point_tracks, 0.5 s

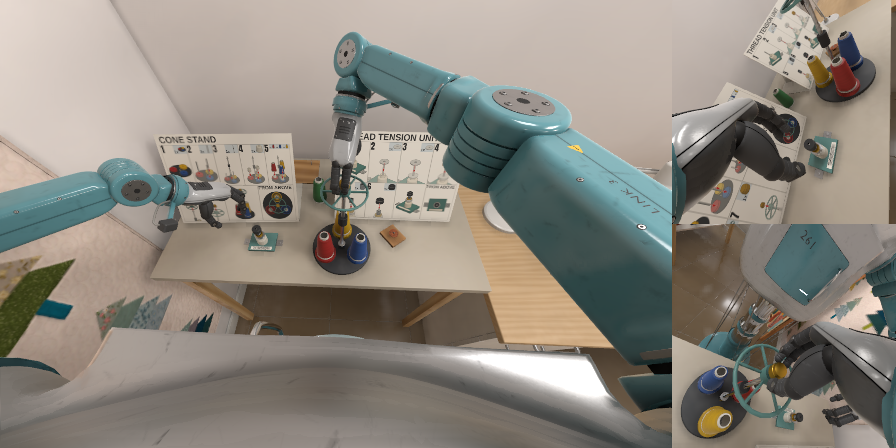R 19 -94 502, -1 56 83, -31 79 -53, 28, tips 15 25 124, 24 68 126, 7 68 126. L -282 -21 592, 0 55 83, -68 61 -40, 52, tips 15 -13 125, 23 -80 126, 6 -81 125. Base. Head 3 56. Camera 1534, 0 -55 -83
0: (346.6, 133.6, 0.403)
1: (346.5, 174.1, 0.515)
2: (340.3, 188.7, 0.490)
3: (0.015, 0.025, 0.124)
4: (0.024, 0.068, 0.126)
5: (0.007, 0.068, 0.126)
10: (206.9, 183.4, 0.492)
11: (216.2, 223.5, 0.578)
12: (240.2, 207.1, 0.607)
13: (0.015, -0.013, 0.125)
14: (0.023, -0.080, 0.126)
15: (0.006, -0.081, 0.125)
base: (0.000, 0.000, 0.000)
head: (0.050, 0.986)

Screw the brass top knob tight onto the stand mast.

0: (346.5, 133.5, 0.402)
1: (347.1, 173.7, 0.515)
2: (341.3, 188.2, 0.490)
3: (0.015, 0.026, 0.124)
4: (0.024, 0.068, 0.125)
5: (0.007, 0.067, 0.126)
10: (207.2, 183.3, 0.492)
11: (216.5, 223.4, 0.578)
12: (240.5, 207.1, 0.607)
13: (0.015, -0.013, 0.124)
